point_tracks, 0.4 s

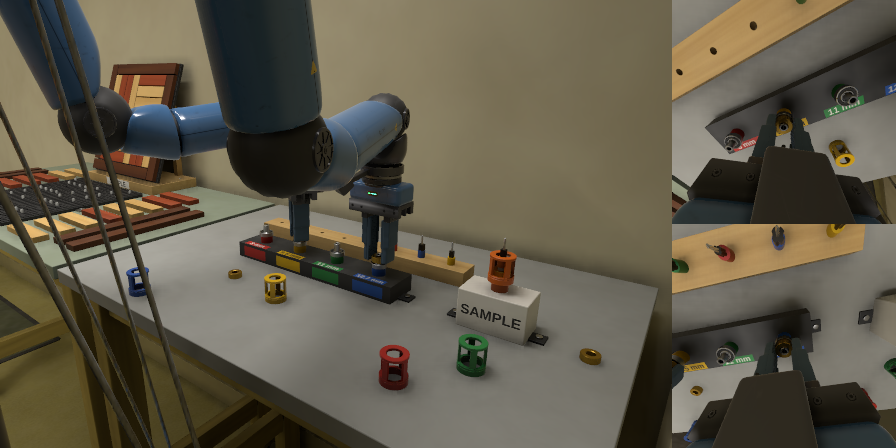R 73 49 797, -1 95 30, 79 19 -58, 23. L -70 16 902, 0 96 30, 29 28 -91, 24. Base. Camera 1203, 0 -95 -30
0: (380.6, 182.3, 0.761)
1: (367.5, 249.1, 0.810)
2: (389.1, 254.9, 0.784)
10: (297.0, 169.1, 0.867)
11: (300.9, 234.7, 0.882)
12: (296.0, 227.8, 0.922)
base: (0.000, 0.000, 0.000)

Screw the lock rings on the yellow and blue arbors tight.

0: (381.2, 182.4, 0.762)
1: (378.1, 249.9, 0.807)
2: (379.4, 254.2, 0.788)
10: (297.2, 169.8, 0.867)
11: (295.1, 233.2, 0.895)
12: (301.8, 230.4, 0.911)
